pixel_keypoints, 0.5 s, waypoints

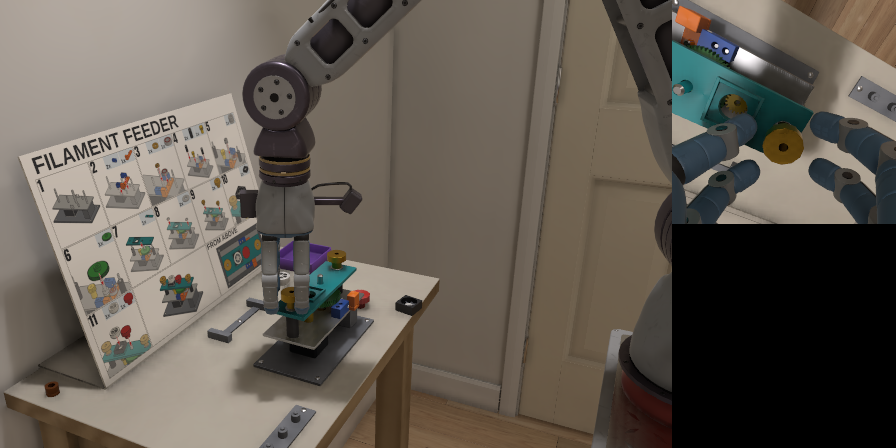R -61 86 810, -1 93 37, 5 37 -93, 35, tips 18 -26 147, 18 26 147, -18 26 147, -18 -26 147. Base. Camera 495, -1 -93 -37

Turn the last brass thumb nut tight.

R446469488431599470462615497t500500500i500500500m500500500r500500500 B500500500
